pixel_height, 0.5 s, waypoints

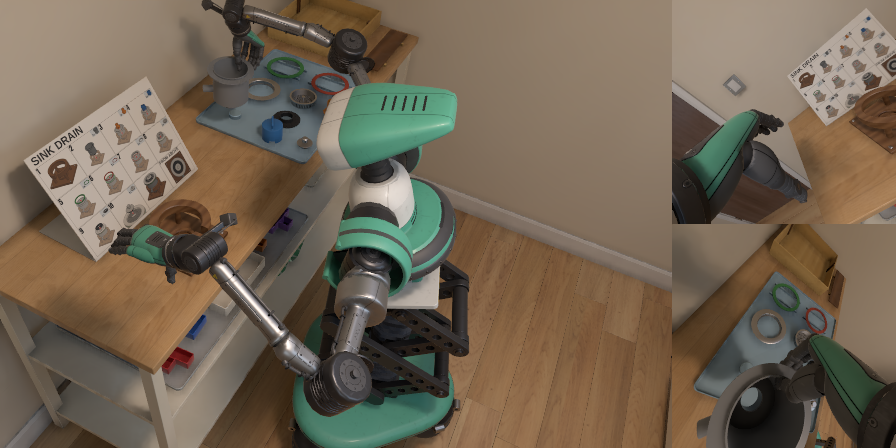R -187 1032 1619, -13 97 -21, 49 25 84, 0, tips 15 39 123, 20 51 125, 4 52 124, -12 47 122, -28 50 109. L -282 965 791, -29 94 18, 81 34 -48, 96, tips 15 12 123, 21 -106 124, 4 -106 125, -13 -107 122, -28 -104 102. Base. Camera 1235, 7 72 69, 100 -10 0

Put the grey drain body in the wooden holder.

R225084214499429500500t504530485i499480490m500493496r500500500l500500500 L148259270 B500500500
